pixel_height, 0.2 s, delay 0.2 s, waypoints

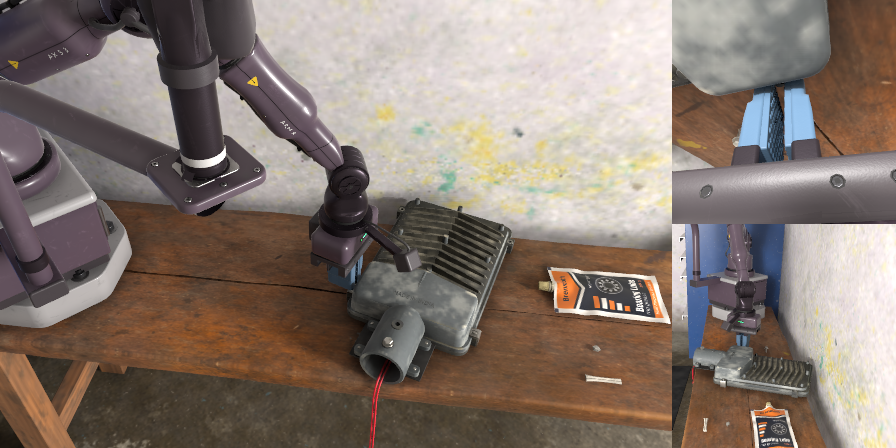R 14 649 610, 0 100 0, -49 0 -87, 6. Camera 695, 0 67 74, 100 0 0

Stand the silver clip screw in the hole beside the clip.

R343276042500500500499
